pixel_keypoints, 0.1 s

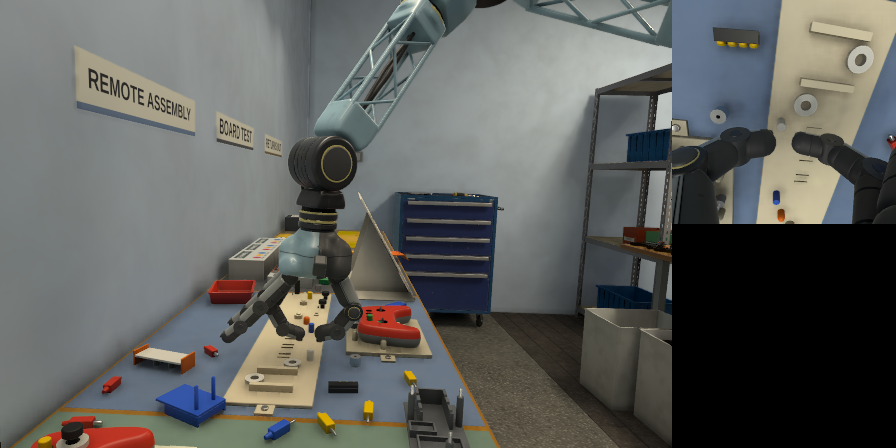R -42 182 702, -8 99 11, -100 -7 -6, 14, tips 0 -20 158, 30 122 159, 0 18 160, -30 123 159. Camera 1103, 3 -99 -11

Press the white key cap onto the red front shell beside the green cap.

R479569500t500500500i500503497m500500500r500503497
